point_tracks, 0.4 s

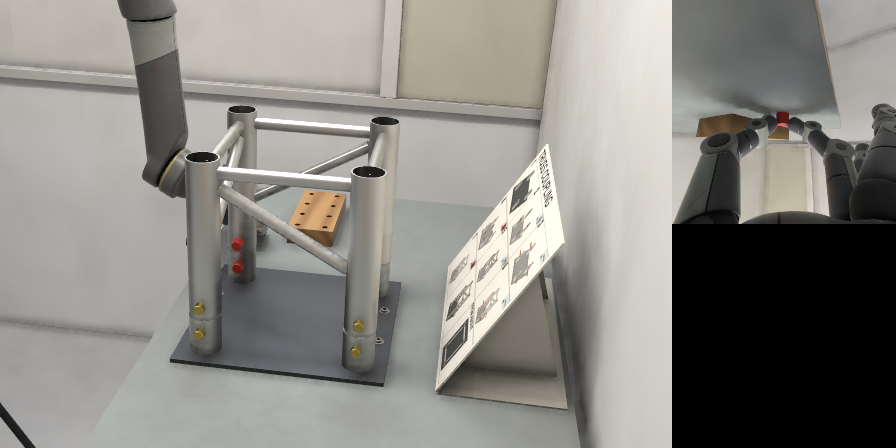R -170 0 1828, 43 35 83, -79 -31 53, 13, tips 0 -21 176, 30 116 164, 0 15 177, -30 115 165. Base. Camera 775, 4 -91 -41
0: (218.0, 200.6, 1.728)
1: (256.1, 225.5, 1.820)
2: (244.0, 220.5, 1.837)
3: (0.000, -0.021, 0.176)
4: (0.030, 0.116, 0.164)
5: (0.000, 0.015, 0.177)
6: (-0.030, 0.115, 0.165)
base: (0.000, 0.000, 0.000)

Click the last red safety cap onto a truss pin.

0: (218.4, 199.7, 1.727)
1: (254.0, 223.4, 1.822)
2: (246.6, 220.3, 1.832)
3: (0.000, -0.017, 0.175)
4: (0.030, 0.104, 0.171)
5: (0.000, 0.011, 0.176)
6: (-0.030, 0.108, 0.169)
